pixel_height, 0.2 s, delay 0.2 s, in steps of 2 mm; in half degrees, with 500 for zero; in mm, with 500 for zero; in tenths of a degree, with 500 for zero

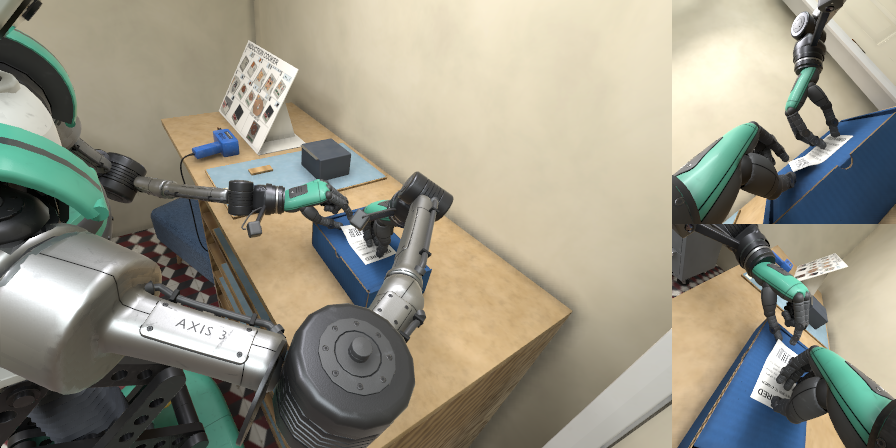R 119 476 547, 9 99 6, -39 -2 92, 17, tips 15 30 125, 21 64 126, 4 61 125, -13 61 121, -27 63 109. L 51 466 614, 74 66 9, -66 75 -8, 7, tips 15 -31 125, 16 -63 125, 6 -44 74, -10 -40 66, -21 -39 60. Base. Camera 1366, 5 61 79, 100 -7 0

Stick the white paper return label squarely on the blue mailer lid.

R375250440499500500500t499501500i500500500m500499500r500500500l500500500 L340218450500500500499t500500500i500500500m500500500r500500500l500500500 B500500500
